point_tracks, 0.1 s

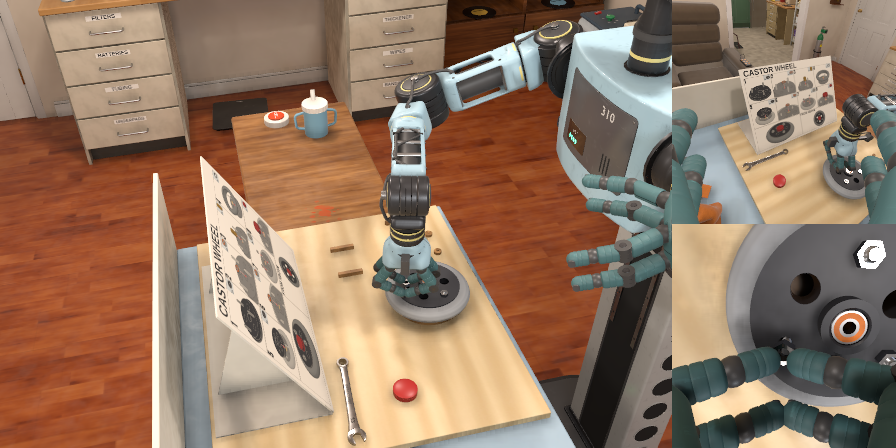R 128 126 1251, 4 79 62, 99 6 -14, 3, tips 19 -10 110, 19 9 108, -19 6 107, -19 -6 107. L 289 7 775, -87 1 49, 36 -67 65, 112, tips 19 66 131, 19 -66 131, -19 -66 131, -19 66 131. Base. Camera 942, -4 -79 -62
0: (406.0, 241.6, 1.177)
1: (398.4, 291.3, 1.252)
2: (410.8, 292.2, 1.249)
3: (0.019, -0.010, 0.110)
4: (0.019, 0.009, 0.108)
5: (-0.019, 0.006, 0.107)
6: (-0.019, -0.006, 0.107)
10: (708.2, 228.3, 0.716)
11: (594.7, 192.2, 0.818)
12: (581.0, 270.4, 0.733)
13: (0.019, 0.066, 0.131)
14: (0.019, -0.066, 0.131)
15: (-0.019, -0.066, 0.131)
16: (-0.019, 0.066, 0.131)
base: (0.000, 0.000, 0.000)

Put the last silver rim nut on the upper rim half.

0: (406.0, 244.3, 1.180)
1: (399.1, 293.8, 1.255)
2: (410.0, 294.6, 1.253)
3: (0.019, -0.005, 0.107)
4: (0.019, 0.002, 0.103)
5: (-0.019, 0.002, 0.105)
6: (-0.019, -0.003, 0.105)
10: (708.2, 228.4, 0.716)
11: (594.6, 192.3, 0.818)
12: (581.0, 270.3, 0.732)
